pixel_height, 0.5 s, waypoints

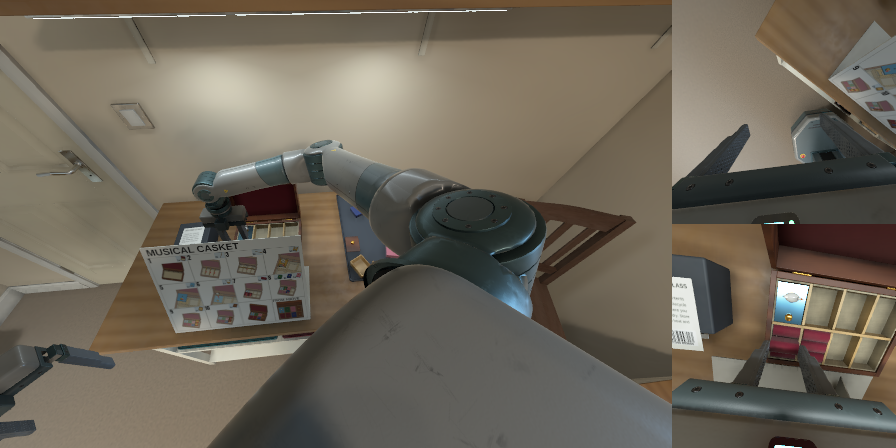R -353 694 446, 1 100 -9, 100 0 9, 52. L -548 580 7, 0 100 0, 64 0 76, 128. Base. Head -50 52. Camera 769, 0 79 61, 100 0 0

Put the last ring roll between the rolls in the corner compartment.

R239245063500500500488 L068392190500500500500 B500500500
